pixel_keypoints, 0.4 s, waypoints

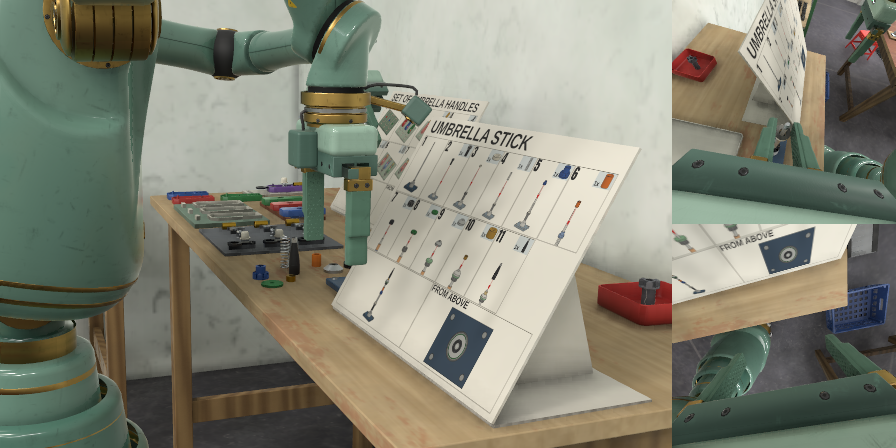R -3 16 899, -1 98 19, 36 19 -91, 110. L 42 -123 1268, 26 80 -54, -93 6 -36, 21. Base. Camera 353, 1 -98 -19

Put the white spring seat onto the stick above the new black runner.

R498348500 L505339508517429510537427507 B500500500
